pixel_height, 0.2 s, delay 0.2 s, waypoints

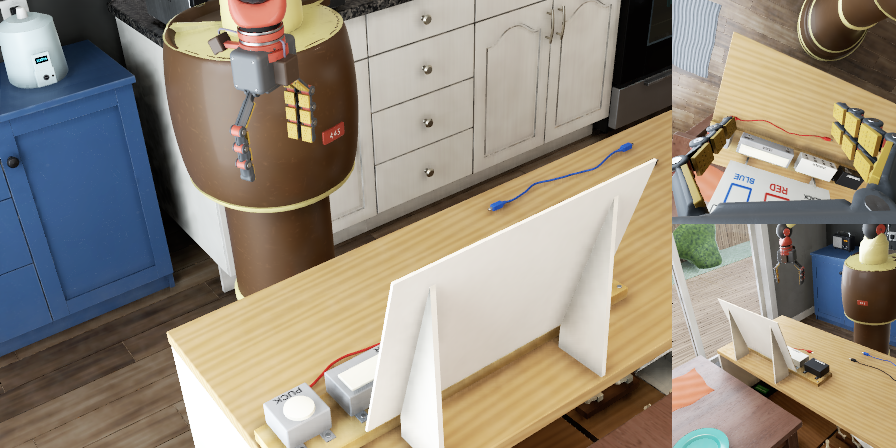R -134 587 1110, -1 100 1, 53 0 85, 125. Base. Camera 881, -4 54 84, 100 8 0

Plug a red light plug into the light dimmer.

R311174258498474499460 B500499500
